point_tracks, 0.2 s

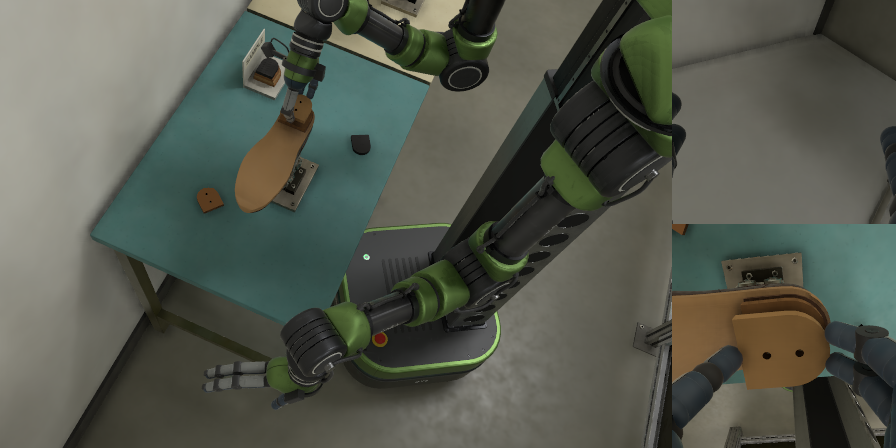R -77 -247 1271, -11 44 89, 39 -80 45, 55, tips 0 -37 145, 12 35 147, -12 35 147. L -151 284 1048, -74 38 55, 67 44 60, 126, tips 0 75 145, 12 -74 147, -12 -74 147. Base. Camera 1293, 11 -44 -89
0: (300.8, 63.0, 1.165)
1: (289.5, 115.6, 1.255)
2: (304.7, 89.5, 1.288)
3: (0.000, -0.037, 0.145)
4: (0.012, 0.035, 0.147)
5: (-0.012, 0.035, 0.147)
10: (295.8, 373.6, 0.982)
11: (276.8, 402.6, 1.092)
12: (211.2, 378.9, 1.004)
13: (0.000, 0.075, 0.145)
14: (0.012, -0.074, 0.147)
15: (-0.012, -0.074, 0.147)
base: (0.000, 0.000, 0.000)

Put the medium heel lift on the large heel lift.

0: (300.4, 65.5, 1.171)
1: (290.7, 115.0, 1.265)
2: (302.8, 94.2, 1.292)
3: (0.000, -0.032, 0.144)
4: (0.012, 0.031, 0.146)
5: (-0.012, 0.031, 0.146)
10: (295.9, 373.6, 0.982)
11: (276.8, 402.6, 1.092)
12: (211.3, 378.9, 1.004)
